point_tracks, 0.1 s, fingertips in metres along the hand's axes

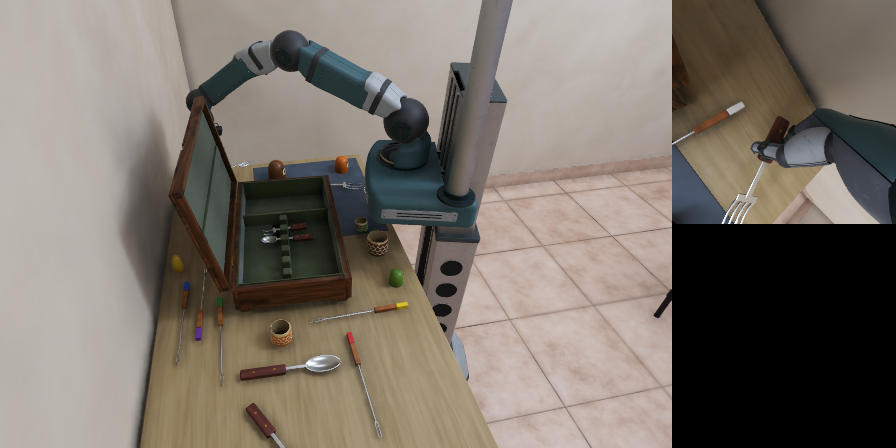R -390 -183 1460, 47 47 75, -77 63 8, 0, tips 52 38 121, 21 50 120, 5 40 64. Base. Camera 842, 0 -78 -63
0: (191.8, 146.1, 1.370)
1: (219.7, 165.8, 1.459)
2: (215.2, 169.7, 1.461)
3 thumb: (0.052, 0.038, 0.121)
4 index: (0.021, 0.050, 0.120)
5 middle: (0.005, 0.040, 0.064)
base: (0.000, 0.000, 0.000)

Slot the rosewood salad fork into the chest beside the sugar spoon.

0: (206.9, 139.3, 1.346)
1: (233.0, 157.9, 1.443)
2: (228.7, 162.2, 1.443)
3 thumb: (0.045, 0.046, 0.121)
4 index: (0.021, 0.044, 0.117)
5 middle: (0.005, 0.040, 0.063)
